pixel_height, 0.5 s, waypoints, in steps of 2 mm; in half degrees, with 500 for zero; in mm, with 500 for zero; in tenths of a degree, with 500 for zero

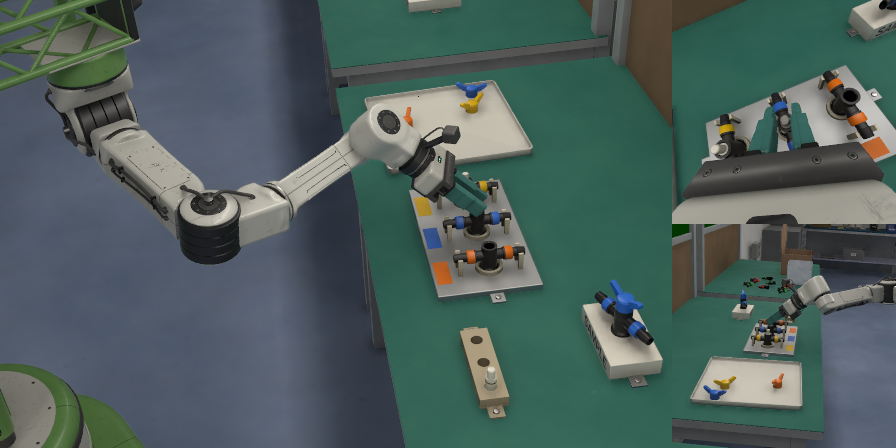R 170 1006 1388, 75 65 -11, -15 0 -99, 22. Base. Camera 1886, -5 60 80, 100 8 0

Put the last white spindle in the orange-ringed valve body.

R477196464500500501508 B500500500
